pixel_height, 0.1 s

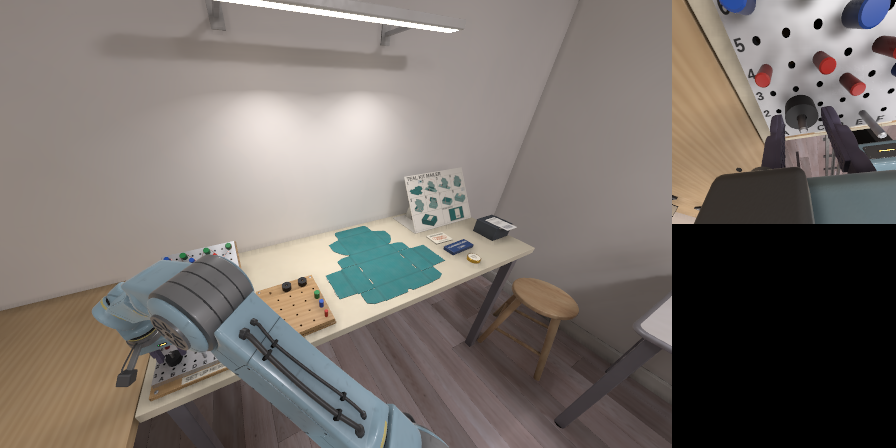R -440 578 324, 0 100 0, 91 0 42, 38. Camera 610, 0 50 87, 100 0 0

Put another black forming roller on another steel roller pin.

R163347059
